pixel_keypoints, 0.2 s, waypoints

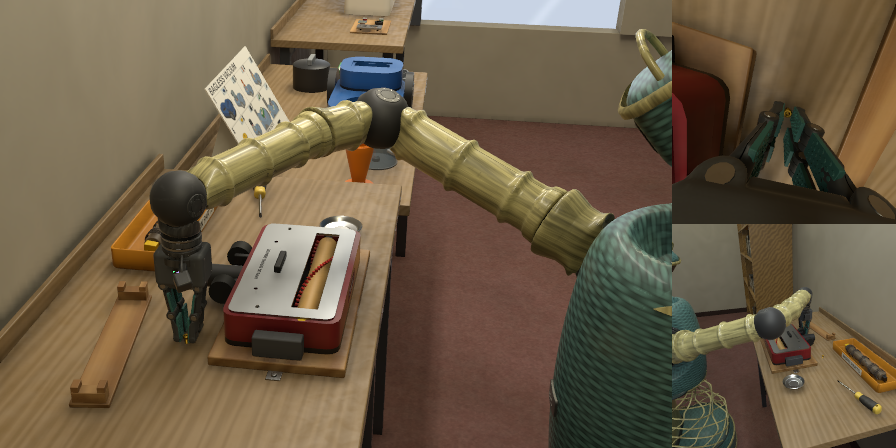R -245 167 1375, -1 90 44, -99 -7 12, 10. Camera 744, 2 -90 -44

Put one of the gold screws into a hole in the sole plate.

R346537493359634493344631493
